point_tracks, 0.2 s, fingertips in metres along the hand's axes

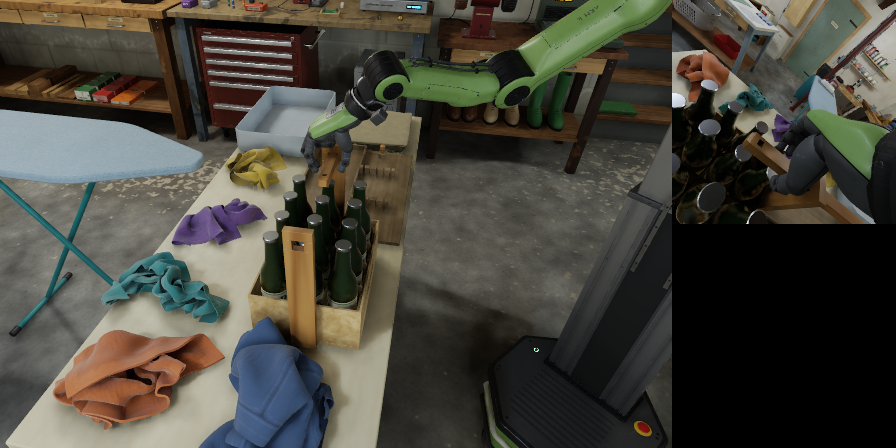R -15 -121 946, 1 73 68, -99 -10 12, 38, tips 15 20 124, 24 73 126, 7 73 126, -10 40 66. Base. Camera 773, 1 -79 -61
0: (326.3, 112.7, 0.864)
1: (341.3, 165.8, 0.943)
2: (313.9, 163.4, 0.950)
3 thumb: (0.015, 0.020, 0.124)
4 index: (0.024, 0.073, 0.126)
5 middle: (0.007, 0.073, 0.126)
6 ring: (-0.010, 0.040, 0.066)
base: (0.000, 0.000, 0.000)

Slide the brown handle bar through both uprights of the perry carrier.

0: (326.4, 113.8, 0.866)
1: (341.3, 166.7, 0.944)
2: (313.9, 164.2, 0.951)
3 thumb: (0.015, 0.021, 0.125)
6 ring: (-0.010, 0.040, 0.065)
